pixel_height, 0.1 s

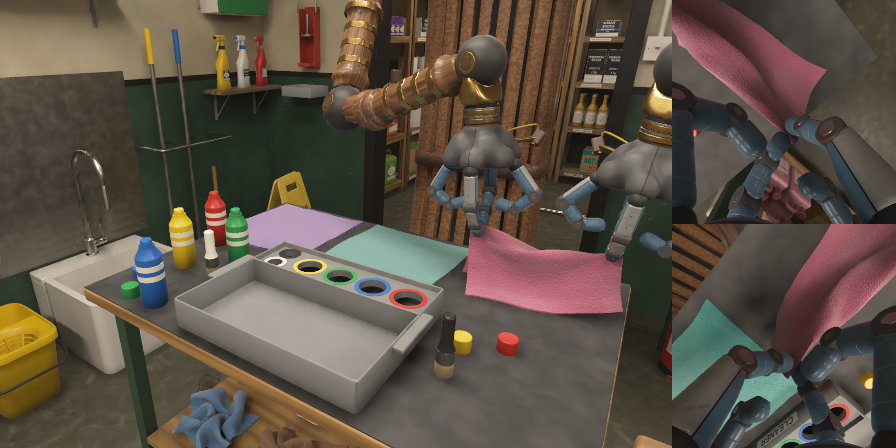R 268 312 787, 10 99 -7, -56 0 -83, 1, tips 0 1 172, 34 0 132, 1 21 181, -34 0 132. L 437 311 655, -10 99 7, 56 0 83, 0, tips 0 16 182, 35 0 132, 0 -3 172, -34 0 132. Base. Camera 428, 0 37 93, 100 0 0

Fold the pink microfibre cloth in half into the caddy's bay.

R479212136501500500499t500503498i500500501m499487494r500500501 L612241137500500500500t500488494i500500500m500507496r500500501 B500500500
